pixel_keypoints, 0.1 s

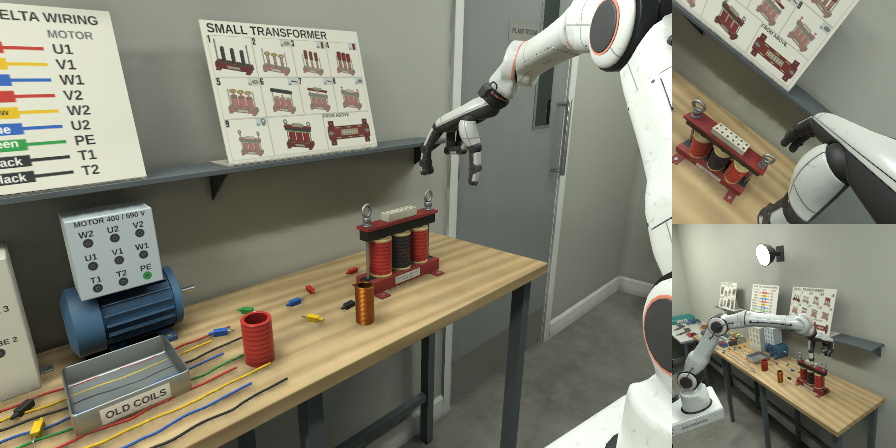R 286 -130 1064, -3 94 34, -66 -27 70, 113, tips 21 0 177, 34 134 178, 9 135 178, -14 57 94, -30 56 85. Camera 1300, -4 -96 -27

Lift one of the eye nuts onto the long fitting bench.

R605348514615427530578410510t500511500i500489500m500488500r500500500l500500500
